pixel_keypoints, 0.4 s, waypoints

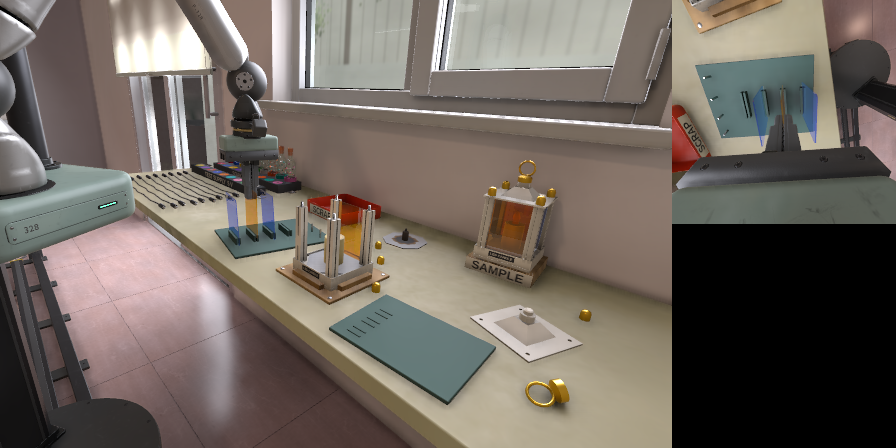R -184 -67 777, -5 94 33, -85 13 -50, 1. Base. Camera 1052, 5 -94 -33

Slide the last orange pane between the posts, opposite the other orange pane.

R415309452423400457410400452 B500500500
